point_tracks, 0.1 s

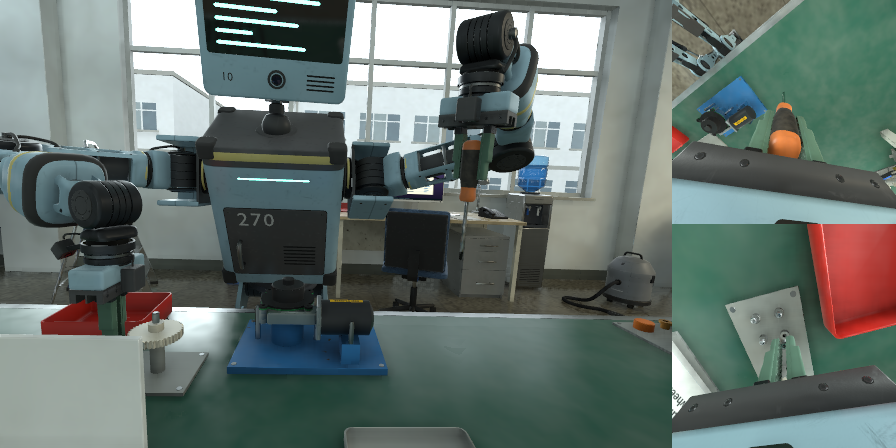R -350 176 536, -4 99 14, -3 -14 99, 8. L 226 -87 571, -5 99 16, 72 14 -68, 29. Base. Camera 318, 4 -99 -15
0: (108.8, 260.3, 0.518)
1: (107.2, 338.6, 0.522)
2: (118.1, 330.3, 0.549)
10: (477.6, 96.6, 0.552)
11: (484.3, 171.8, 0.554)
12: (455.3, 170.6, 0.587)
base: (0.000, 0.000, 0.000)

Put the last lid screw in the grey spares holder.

0: (109.3, 263.4, 0.520)
1: (109.3, 340.1, 0.527)
2: (117.1, 334.1, 0.547)
10: (477.6, 96.4, 0.552)
11: (475.5, 171.3, 0.564)
12: (463.4, 170.8, 0.577)
